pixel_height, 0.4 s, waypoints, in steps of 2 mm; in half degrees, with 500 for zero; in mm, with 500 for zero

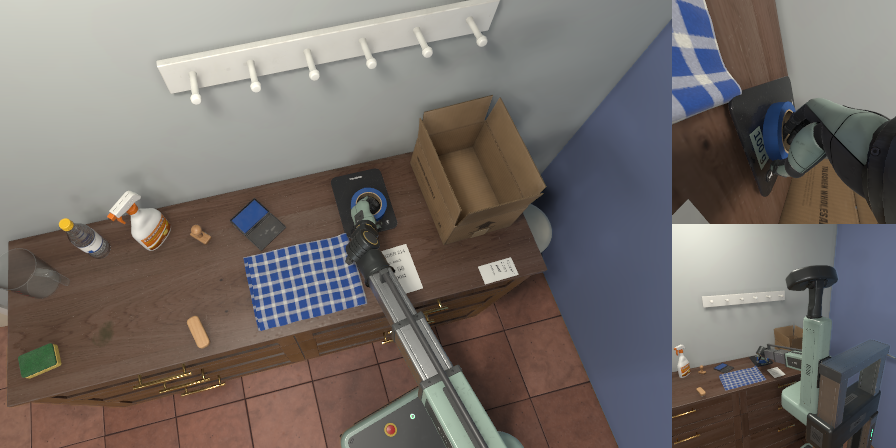R 120 1353 578, 56 76 33, -51 0 86, 36, tips 15 22 125, 21 73 125, 4 72 125, -13 73 121. Camera 2218, 0 93 38, 100 0 0

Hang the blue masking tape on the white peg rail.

R373216431500500500491t500506500i500495500m500495500r500495500
